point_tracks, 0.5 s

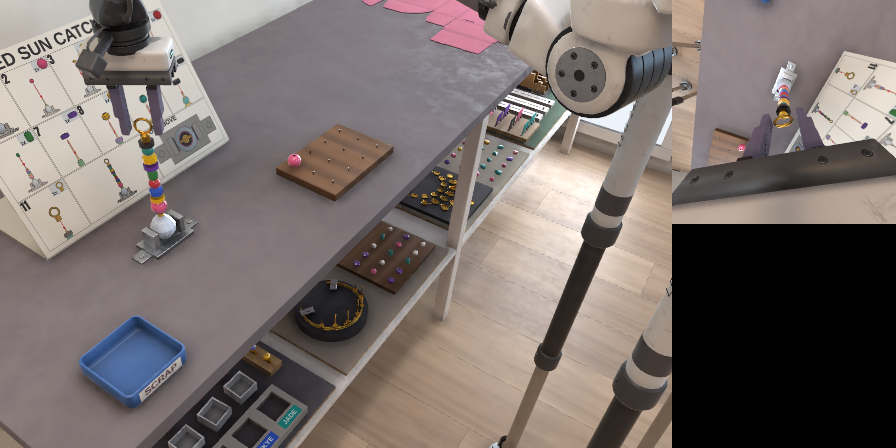R -271 -139 887, -2 76 65, -100 0 -4, 34. Camera 696, 3 -76 -65
0: (124.3, 42.7, 0.809)
1: (160.7, 123.7, 0.888)
2: (121.4, 123.7, 0.886)

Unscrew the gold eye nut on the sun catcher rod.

0: (124.6, 42.3, 0.810)
1: (143.6, 127.4, 0.880)
2: (138.7, 119.6, 0.895)
